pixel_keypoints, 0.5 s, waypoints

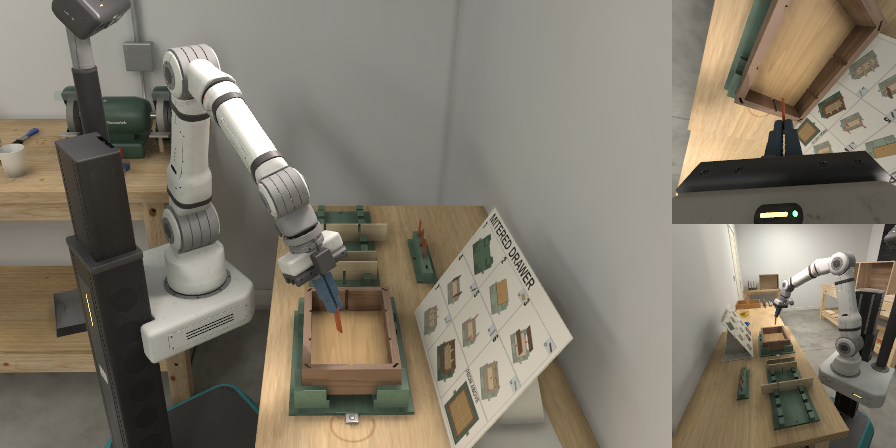R -5 143 1156, 37 88 31, 76 -48 44, 3. Camera 1717, 1 -88 -48

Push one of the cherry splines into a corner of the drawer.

R433578461459666469467656468
